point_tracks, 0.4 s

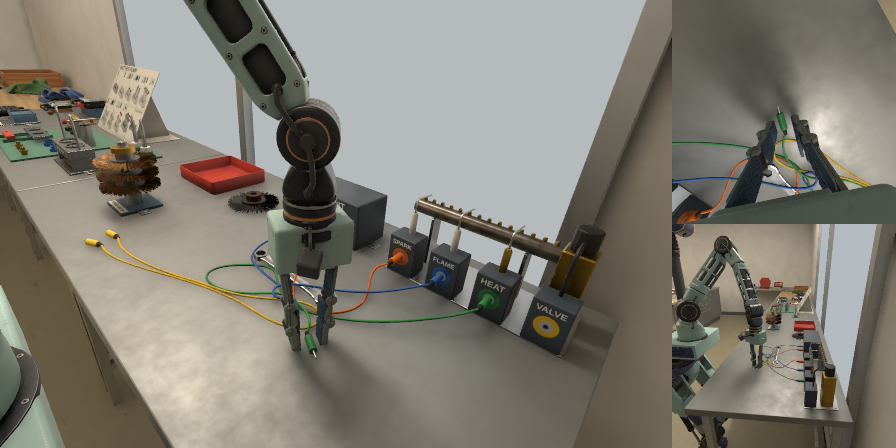R -39 153 507, -4 90 44, -94 11 -31, 28. Base. Camera 390, 5 -89 -45
0: (308.3, 258.6, 0.454)
1: (323.5, 326.8, 0.515)
2: (291.2, 333.6, 0.500)
base: (0.000, 0.000, 0.000)

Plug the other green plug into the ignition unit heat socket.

0: (308.6, 259.2, 0.454)
1: (314.7, 329.0, 0.511)
2: (301.1, 331.9, 0.505)
